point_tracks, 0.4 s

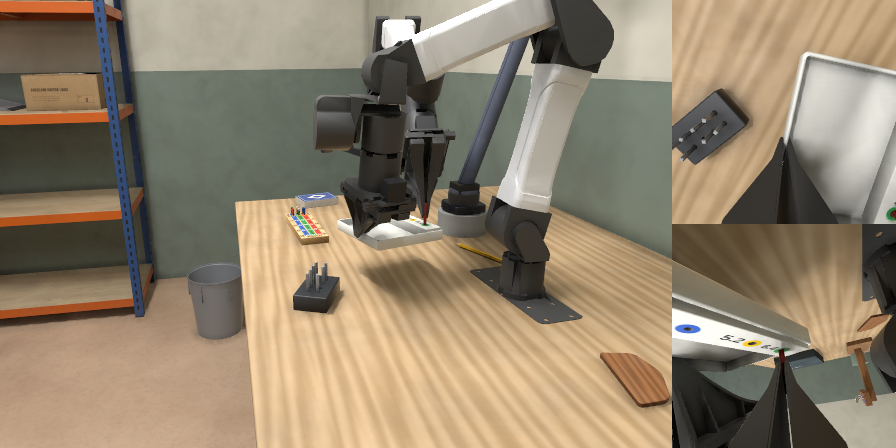R 139 -22 825, 1 86 -52, 100 -2 -2, 3. L 35 9 814, -6 90 43, 90 -14 42, 2. Camera 342, -1 -95 -30
0: (417.0, 149.2, 0.887)
1: (416.1, 209.4, 0.825)
2: (431.0, 209.1, 0.825)
10: (363.7, 154.6, 0.762)
11: (363.7, 227.8, 0.819)
12: (351.0, 229.9, 0.809)

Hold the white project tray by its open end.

0: (416.9, 150.8, 0.887)
1: (417.1, 210.9, 0.825)
2: (429.9, 210.6, 0.825)
10: (363.7, 154.6, 0.762)
11: (363.1, 227.9, 0.818)
12: (351.7, 229.8, 0.810)
